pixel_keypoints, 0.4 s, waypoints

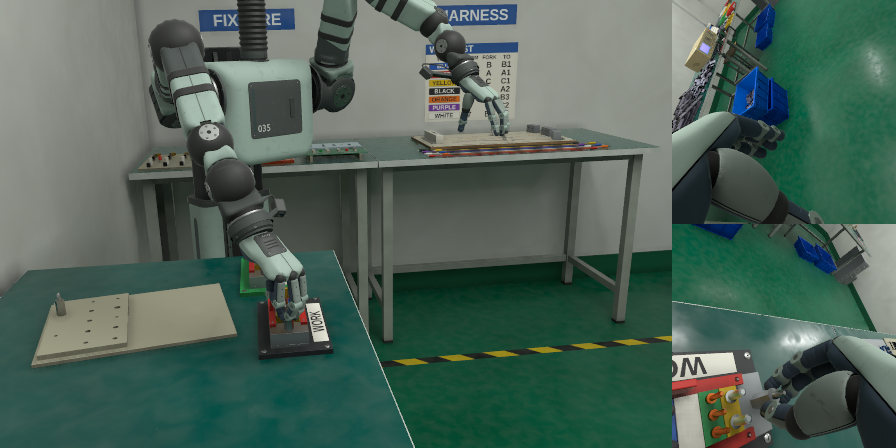R -70 125 875, 3 96 29, 69 19 -70, 3, tips 11 31 104, 20 49 105, 5 44 103, -8 33 52. L 314 -207 1351, 3 96 28, -66 -19 73, 81, tips 13 10 103, 18 -89 104, 3 -89 105, -11 -90 102. Base. Camera 416, -3 -96 -27

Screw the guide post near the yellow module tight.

R447508502453624501450632500t504514495i498491497m500497499r500501497 L644274500623355500661361500
